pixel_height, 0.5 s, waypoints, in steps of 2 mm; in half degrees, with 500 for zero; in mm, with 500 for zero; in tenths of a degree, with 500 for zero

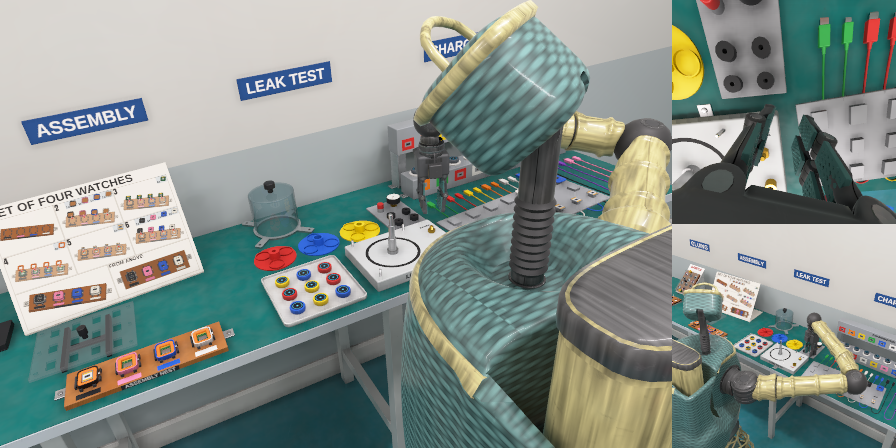R 195 600 1143, 0 100 1, 100 0 3, 34. Base. Camera 1459, -5 49 87, 99 11 0

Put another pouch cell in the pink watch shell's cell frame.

R431202430 B500500360
